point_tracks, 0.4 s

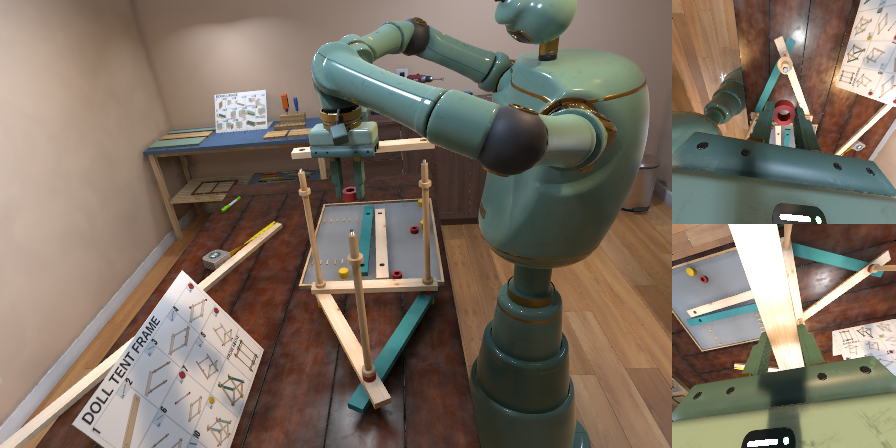R 63 -193 1093, 12 87 48, -11 49 -86, 37. L 26 -60 808, 12 87 48, -95 -3 30, 27. Base. Camera 825, -12 -87 -48
0: (355.9, 95.4, 1.036)
1: (361.5, 140.7, 1.118)
2: (360.0, 148.5, 1.069)
10: (341.4, 125.5, 0.751)
11: (336.8, 189.7, 0.815)
12: (361.6, 189.9, 0.801)
base: (0.000, 0.000, 0.000)

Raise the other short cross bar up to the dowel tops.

0: (356.2, 95.0, 1.037)
1: (361.6, 141.0, 1.114)
2: (360.4, 147.3, 1.074)
10: (341.9, 124.8, 0.752)
11: (344.1, 189.1, 0.812)
12: (354.9, 189.2, 0.806)
base: (0.000, 0.037, 0.000)
